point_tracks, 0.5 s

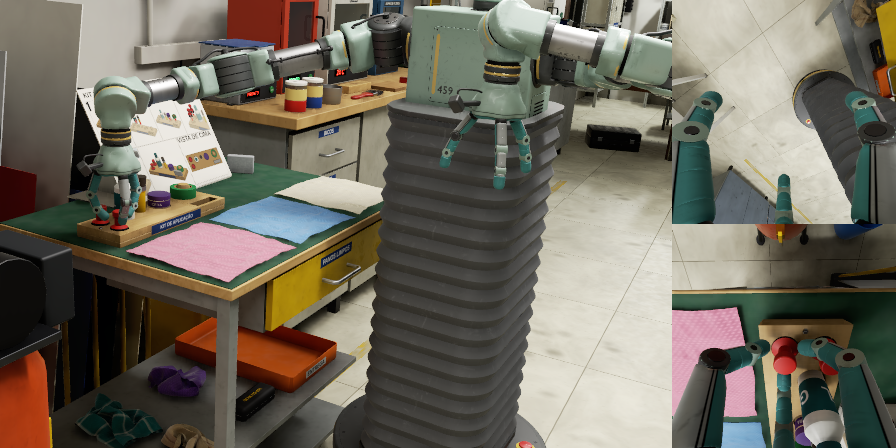R -449 -20 1662, -6 95 31, -52 -29 80, 38, tips 0 -27 147, 23 13 146, -23 14 147. L 264 -94 1379, -6 95 31, -87 -21 46, 142, tips 0 82 147, 71 -41 147, -71 -41 147. Base. Camera 1382, 6 -95 -31
0: (115.7, 156.8, 1.624)
1: (121.6, 217.4, 1.639)
2: (113.3, 209.4, 1.685)
3: (0.000, -0.027, 0.147)
4: (0.023, 0.013, 0.146)
5: (-0.023, 0.014, 0.147)
10: (497.7, 98.2, 1.342)
11: (445.0, 159.9, 1.416)
12: (535.2, 176.5, 1.342)
13: (0.000, 0.082, 0.147)
14: (0.071, -0.041, 0.147)
15: (-0.071, -0.041, 0.147)
base: (0.000, 0.000, 0.000)

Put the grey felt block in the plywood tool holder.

0: (115.3, 126.3, 1.605)
1: (121.3, 187.9, 1.619)
2: (112.8, 180.7, 1.666)
4: (0.023, 0.013, 0.147)
5: (-0.024, 0.014, 0.147)
10: (497.8, 98.2, 1.341)
11: (445.0, 159.8, 1.416)
12: (535.2, 176.5, 1.342)
